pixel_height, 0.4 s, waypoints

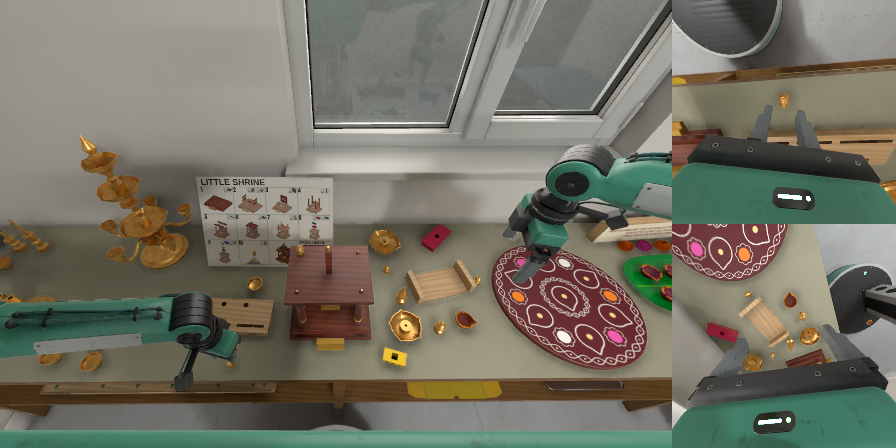R 377 469 351, -1 100 0, -24 0 -97, 110. L -270 700 220, -1 100 -1, -97 -1 24, 34. Base. Head 0 47. Camera 770, 0 73 68, 100 0 0

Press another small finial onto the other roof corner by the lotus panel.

R514253301 L229361015501500499500 B500500500 E500500
